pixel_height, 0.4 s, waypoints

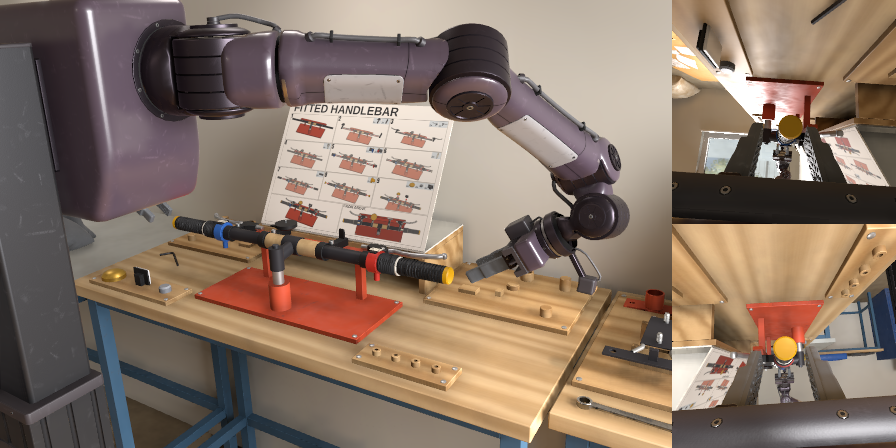R 214 413 957, -72 54 43, -51 1 -86, 41. L -428 416 1376, 69 54 -48, 58 -1 82, 40. Base. Camera 545, -2 32 95, 100 5 0

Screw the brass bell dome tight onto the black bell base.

R496256155481482461529 L128213136541515550500 B500500500
